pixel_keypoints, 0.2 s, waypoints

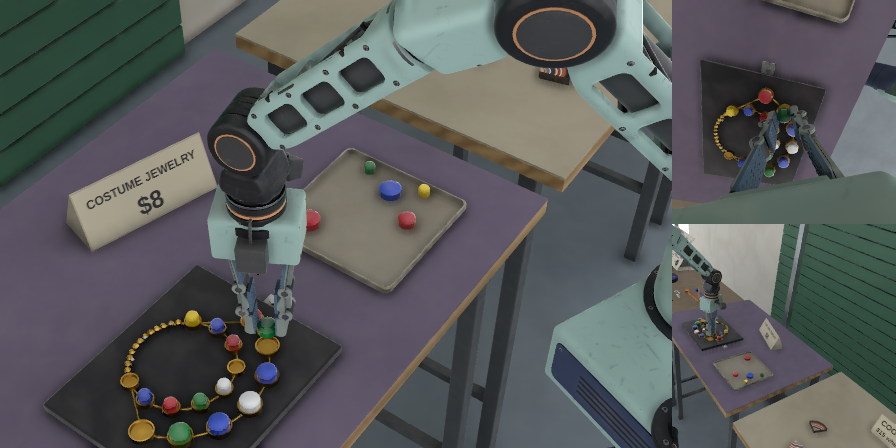R -81 107 1266, 1 70 71, 99 9 -10, 22. Base. Camera 1041, 0 -71 -71

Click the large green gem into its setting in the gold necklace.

R424533501420639499437641501 B500501500
